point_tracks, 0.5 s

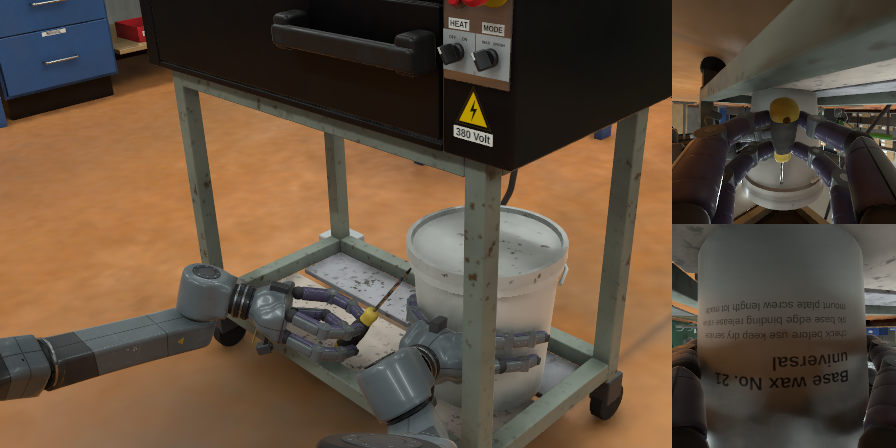R 223 169 1247, 56 -17 81, -83 -20 53, 151, tips 22 -103 168, 22 102 168, -22 108 165, -22 -114 161. L 29 182 1310, 97 26 1, 11 -44 89, 25, tips 22 21 175, 22 -23 176, -22 -21 175, -22 19 175. Camera 931, -6 -90 -44
0: (439.6, 350.2, 1.150)
1: (523.4, 342.5, 1.202)
2: (425.7, 314.0, 1.292)
3: (0.022, -0.103, 0.168)
4: (0.022, 0.102, 0.168)
5: (-0.022, 0.108, 0.165)
6: (-0.022, -0.114, 0.161)
10: (283.8, 311.7, 1.309)
11: (353.3, 322.8, 1.330)
12: (350.7, 337.8, 1.290)
13: (0.022, 0.021, 0.175)
14: (0.022, -0.023, 0.176)
15: (-0.022, -0.021, 0.175)
16: (-0.022, 0.019, 0.175)

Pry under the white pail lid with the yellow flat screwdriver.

0: (439.7, 350.1, 1.150)
1: (523.2, 342.2, 1.203)
2: (425.4, 313.8, 1.293)
3: (0.022, -0.093, 0.174)
4: (0.022, 0.090, 0.173)
5: (-0.022, 0.097, 0.171)
6: (-0.022, -0.104, 0.167)
10: (291.3, 299.8, 1.298)
11: (355.3, 325.6, 1.324)
12: (353.4, 336.3, 1.296)
13: (0.021, 0.014, 0.172)
14: (0.023, -0.011, 0.172)
15: (-0.021, -0.013, 0.173)
16: (-0.021, 0.009, 0.172)
